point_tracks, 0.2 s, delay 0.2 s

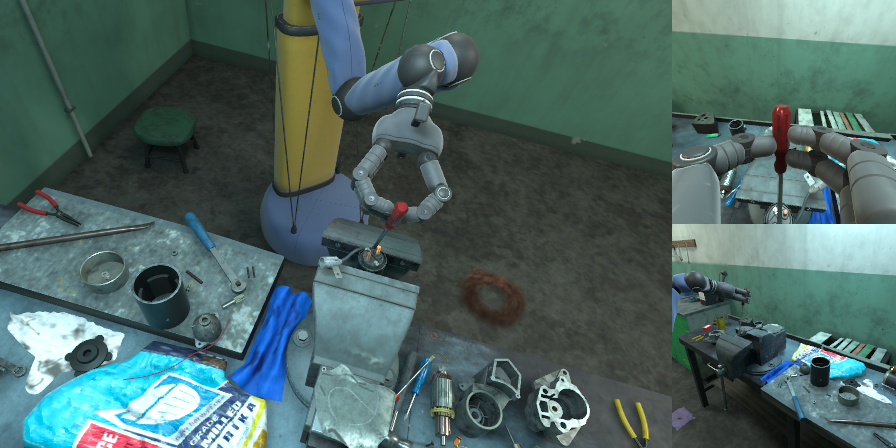R 85 -8 599, -21 95 -24, -98 -22 2, 10, tips 0 -20 159, 15 13 158, -15 13 160. Camera 861, 13 -63 -76
0: (405.2, 145.7, 0.628)
1: (401.4, 219.6, 0.599)
2: (381.7, 215.2, 0.599)
3: (0.000, -0.020, 0.159)
4: (0.015, 0.013, 0.158)
5: (-0.015, 0.013, 0.160)

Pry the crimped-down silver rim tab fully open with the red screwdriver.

0: (403.8, 153.6, 0.622)
1: (395.2, 228.6, 0.599)
2: (382.2, 225.7, 0.599)
3: (0.000, -0.001, 0.148)
4: (0.015, 0.000, 0.152)
5: (-0.015, -0.001, 0.153)
